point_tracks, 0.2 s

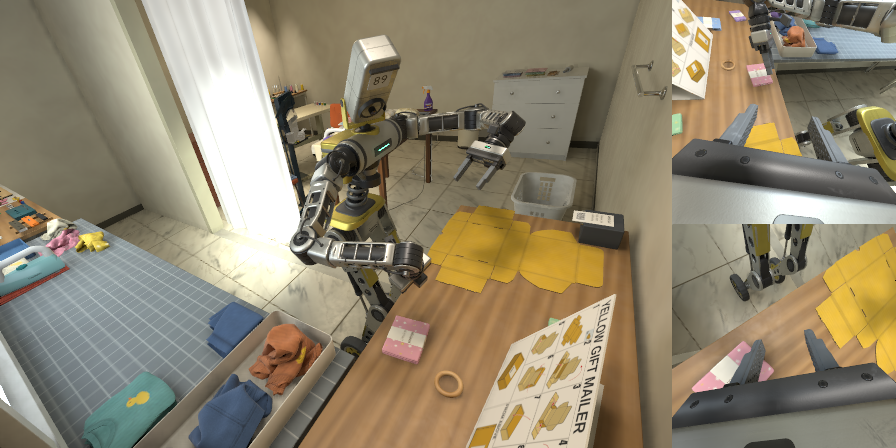R 214 159 903, 24 40 89, 71 -70 12, 56. L 398 -130 951, -60 80 2, -52 -40 75, 71. Base. Camera 773, -15 -84 -52
0: (408.8, 267.2, 0.796)
1: (401.1, 288.4, 0.898)
2: (419.2, 269.3, 0.907)
10: (491.9, 147.4, 0.949)
11: (455.5, 175.2, 0.986)
12: (480.9, 184.4, 0.917)
base: (0.000, 0.000, 0.000)

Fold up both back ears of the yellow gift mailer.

0: (436.0, 268.2, 0.825)
1: (421.2, 291.0, 0.920)
2: (436.6, 274.5, 0.939)
10: (505.3, 150.8, 0.959)
11: (472.4, 175.0, 0.952)
12: (500.2, 185.5, 0.911)
